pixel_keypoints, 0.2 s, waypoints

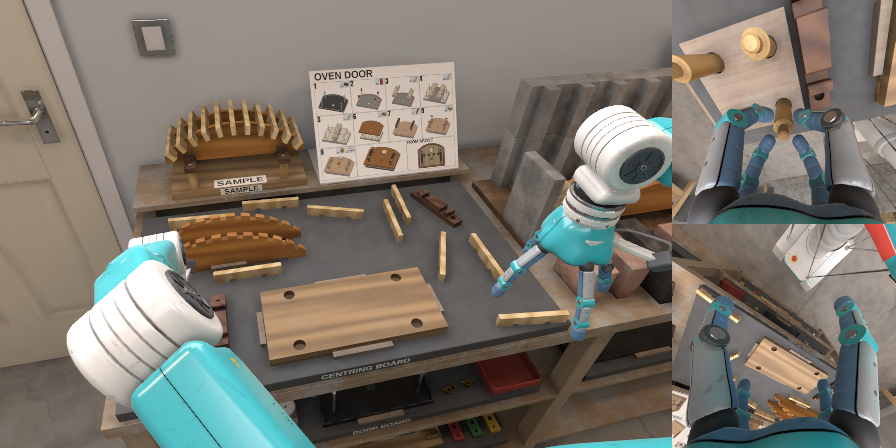R 290 85 593, -3 77 64, -100 3 -7, 126, tips 0 -73 123, 72 0 123, 0 72 123, -72 0 123. L -266 211 782, -3 76 64, 73 -43 54, 33, tips 0 22 123, 24 0 123, 0 -24 123, -24 0 123. Base. Camera 1551, 3 -77 -64

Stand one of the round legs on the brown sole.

R747491501 L336610500362666497339687503t500495500i496500500m500504500r504500500
